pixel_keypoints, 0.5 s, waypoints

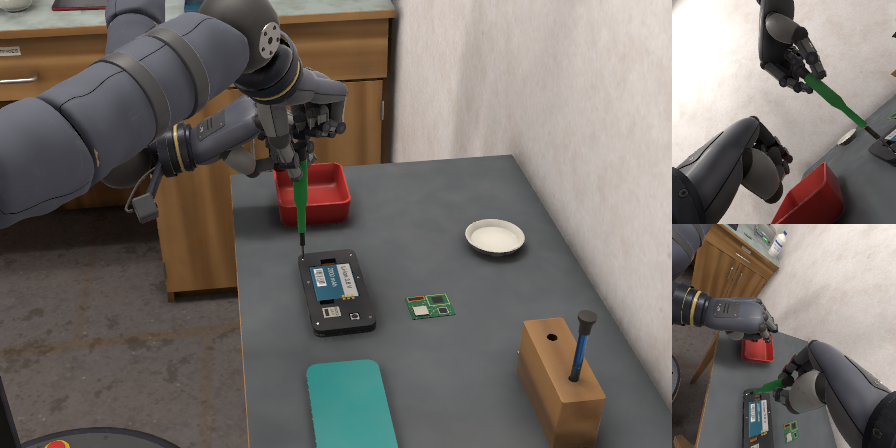R -39 -66 944, 10 82 56, 38 -56 74, 3, tips 15 34 124, 16 59 125, 6 45 63, -10 43 56, -22 42 50. L -37 -82 1072, 85 30 43, -50 68 53, 0, tips 21 -44 80, 18 -48 125, 6 -43 74, -10 -40 67, -22 -39 60. Base. Camera 1489, -1 -83 -56

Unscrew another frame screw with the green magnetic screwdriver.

R452261495466418503462404500t502518494i504482492m500500500r500499500l501499501 L379347500t500500499i500501500m500500500r500500500l500500500 B501500500
